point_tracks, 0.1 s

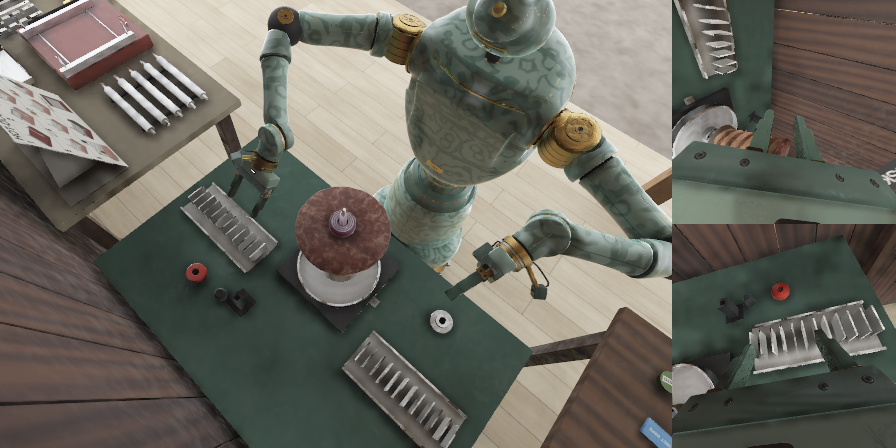R -255 -58 979, -50 76 40, -73 -63 27, 82. L 233 138 708, -80 58 16, -33 -20 -92, 28. Base. Camera 1018, 3 -43 -90
0: (260.5, 165.8, 0.931)
1: (254.6, 213.5, 0.965)
2: (230.1, 190.8, 0.993)
10: (504.7, 258.1, 0.689)
11: (451.8, 292.1, 0.686)
12: (452.3, 292.5, 0.730)
base: (0.000, 0.000, 0.000)

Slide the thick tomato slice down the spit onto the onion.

0: (260.5, 165.9, 0.931)
1: (254.6, 213.5, 0.965)
2: (230.1, 190.8, 0.993)
10: (504.8, 258.2, 0.689)
11: (451.8, 292.1, 0.686)
12: (452.4, 292.5, 0.730)
base: (0.001, 0.000, 0.000)
